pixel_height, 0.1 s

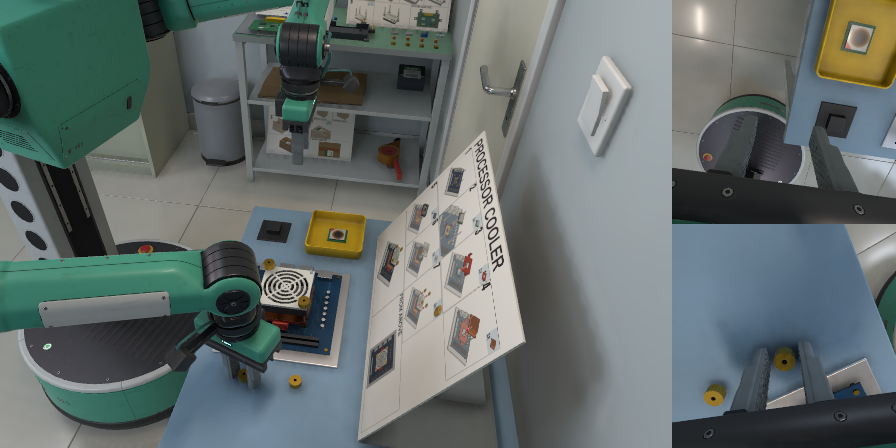R -110 661 414, 0 100 -1, -89 1 45, 27. L -48 536 835, -1 100 -1, -13 -1 -99, 48. Camera 675, 3 66 76, 100 -4 0

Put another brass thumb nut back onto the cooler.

R243373013500500500483 L300149139
